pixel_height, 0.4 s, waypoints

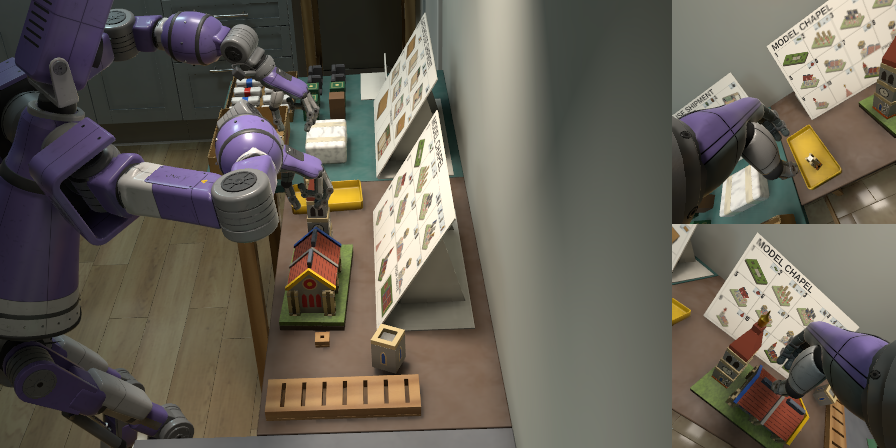R -121 958 1473, 2 100 -3, 100 -2 7, 26, tips 15 26 125, 24 67 125, 7 67 125, -10 40 66. L -160 957 1798, 0 100 -6, -100 0 2, 45, tips 15 -17 124, 23 -77 126, 6 -77 126, -9 -40 66. Base. Camera 1166, -4 57 82, 100 7 0

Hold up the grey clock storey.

R314207201503490502501t500500500i500500500m500500500r500500500 L308153186449503503525t500512500i500487500m500488500r500500500 B500500500
